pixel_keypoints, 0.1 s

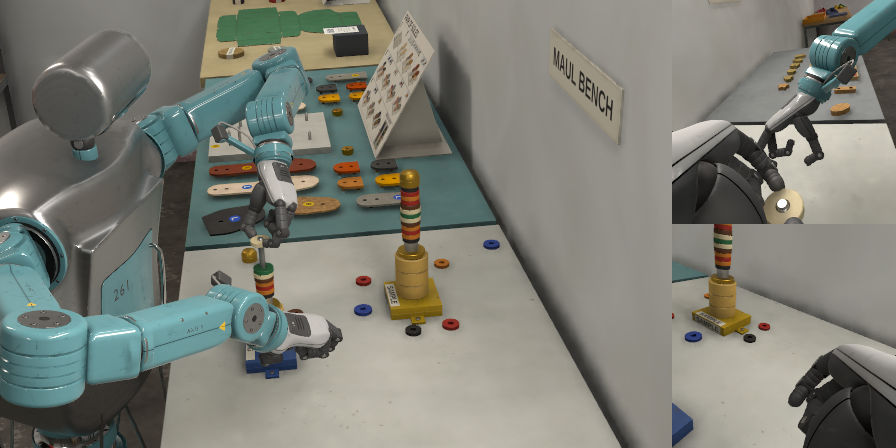R -56 200 1469, -10 58 81, 96 -16 23, 31, tips 16 15 108, 16 79 108, 6 43 74. L -123 34 1550, -34 94 9, -61 -29 74, 16, tips 17 -25 107, 17 -67 108, 7 -45 64. Base. Camera 902, -5 -90 -43

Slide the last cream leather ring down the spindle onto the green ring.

R468637500447702500478692500t499500499i500501500m500500500 L448450508420551505427558512t500498499i501505498m500501499
